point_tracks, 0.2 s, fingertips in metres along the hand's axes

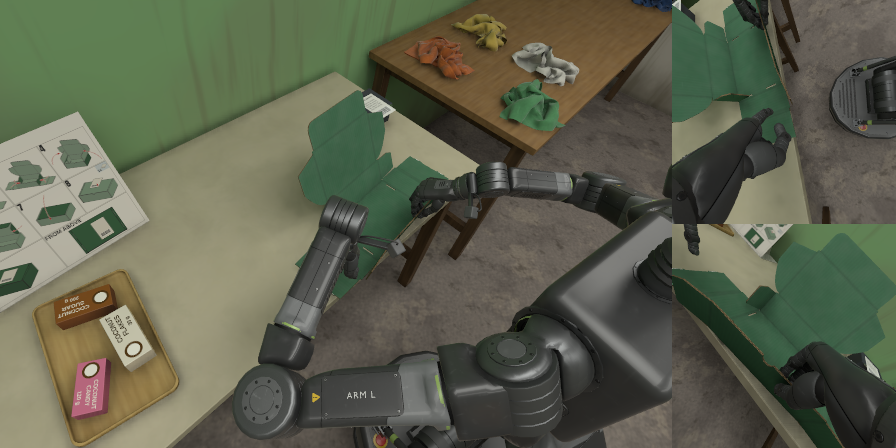R 228 -29 1072, -20 56 81, -90 -44 8, 0, tips 16 42 124, 21 55 126, 2 51 124, -13 47 121, -27 50 109. L 3 133 843, -26 88 40, -26 34 -91, 0, tips 38 -83 86, 27 -143 98, 5 -41 64, -10 -38 58, -21 -38 55. Base. Camera 1644, 10 -60 -79
0: (435.9, 184.6, 0.975)
1: (421.6, 214.0, 1.071)
2: (414.9, 210.9, 1.072)
3 thumb: (0.016, 0.042, 0.124)
4 index: (0.021, 0.055, 0.126)
5 middle: (0.002, 0.051, 0.124)
6 ring: (-0.013, 0.047, 0.121)
7 little: (-0.027, 0.050, 0.109)
10: (352.1, 236.7, 0.795)
11: (335.4, 287.1, 0.834)
12: (337.7, 282.7, 0.852)
13 thumb: (0.038, -0.083, 0.086)
14 index: (0.027, -0.143, 0.098)
15 middle: (0.005, -0.041, 0.064)
16 ring: (-0.010, -0.038, 0.058)
17 little: (-0.021, -0.038, 0.055)
base: (0.000, 0.000, 0.000)

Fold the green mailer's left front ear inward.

0: (434.3, 187.9, 0.984)
1: (420.9, 217.2, 1.079)
2: (414.3, 214.1, 1.081)
3 thumb: (0.022, 0.081, 0.100)
4 index: (0.019, 0.031, 0.114)
5 middle: (0.005, 0.041, 0.119)
6 ring: (-0.012, 0.043, 0.119)
7 little: (-0.028, 0.051, 0.109)
10: (368.8, 246.8, 0.797)
11: (351.6, 296.9, 0.835)
12: (353.7, 292.3, 0.853)
14 index: (0.027, -0.143, 0.097)
16 ring: (-0.010, -0.037, 0.059)
